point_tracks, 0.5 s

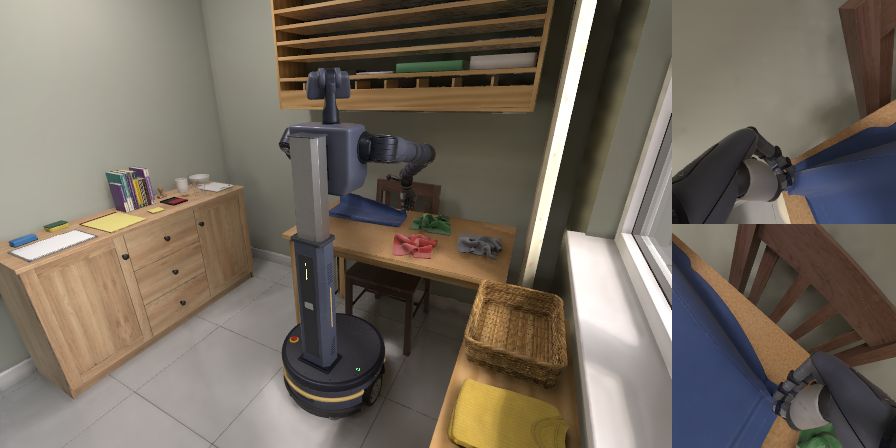R 393 -89 1976, -11 99 11, 42 -6 90, 0, tips 15 38 124, 20 51 125, 5 51 126, -12 47 122, -27 49 109. L 49 -221 2241, -4 97 24, -43 20 -88, 0, tips 17 -43 124, 22 -53 127, 5 -53 126, -12 -47 122, -27 -49 109. Base. Camera 788, -3 -92 -39
0: (405.2, 187.1, 1.962)
1: (402.1, 207.8, 1.967)
2: (403.0, 207.7, 1.985)
3: (0.015, 0.038, 0.124)
4: (0.020, 0.051, 0.125)
5: (0.005, 0.051, 0.126)
6: (-0.012, 0.047, 0.122)
7: (-0.027, 0.049, 0.109)
10: (343.1, 171.3, 2.213)
11: (341.7, 189.7, 2.232)
12: (343.0, 189.4, 2.250)
13: (0.017, -0.043, 0.124)
14: (0.022, -0.053, 0.127)
15: (0.005, -0.053, 0.126)
16: (-0.012, -0.047, 0.122)
17: (-0.027, -0.049, 0.109)
base: (0.000, 0.000, 0.000)

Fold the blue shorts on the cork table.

0: (405.3, 188.5, 1.969)
1: (402.2, 209.1, 1.972)
2: (403.1, 209.0, 1.990)
3: (0.019, 0.070, 0.109)
4: (0.019, 0.034, 0.117)
5: (0.005, 0.042, 0.121)
10: (343.7, 173.4, 2.224)
11: (342.1, 191.8, 2.243)
12: (343.3, 191.4, 2.260)
13: (0.019, -0.073, 0.108)
14: (0.019, -0.033, 0.117)
15: (0.005, -0.044, 0.121)
